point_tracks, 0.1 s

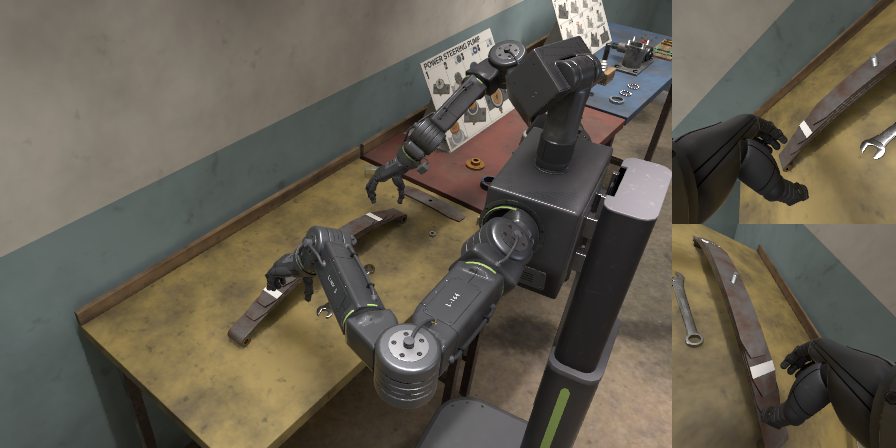R 131 -64 1593, 4 83 56, -99 -5 13, 54, tips 13 6 104, 17 72 105, 3 73 105, -11 74 102, -23 75 91. L -86 134 1262, -1 78 62, 79 38 -47, 58, tips 13 -4 105, 18 -75 105, 3 -75 105, -11 -75 102, -23 -76 92. Base. Camera 1038, 1 -79 -61
0: (386.1, 157.4, 1.526)
1: (400.0, 199.1, 1.588)
2: (371.3, 197.9, 1.598)
3: (0.013, 0.006, 0.104)
4: (0.017, 0.072, 0.105)
5: (0.003, 0.073, 0.105)
6: (-0.011, 0.074, 0.102)
7: (-0.023, 0.075, 0.091)
10: (291.3, 243.5, 1.187)
11: (308.0, 296.4, 1.243)
12: (279.0, 279.9, 1.280)
13: (0.013, -0.004, 0.105)
14: (0.018, -0.075, 0.105)
15: (0.003, -0.075, 0.105)
16: (-0.011, -0.075, 0.102)
17: (-0.023, -0.076, 0.092)
base: (0.000, 0.000, 0.000)

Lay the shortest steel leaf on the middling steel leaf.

0: (397.2, 155.5, 1.557)
1: (410.0, 194.6, 1.626)
2: (382.3, 196.4, 1.624)
6: (-0.011, 0.073, 0.102)
10: (290.9, 243.9, 1.186)
11: (307.8, 297.2, 1.241)
12: (278.6, 280.7, 1.278)
13: (0.013, -0.005, 0.105)
16: (-0.011, -0.076, 0.102)
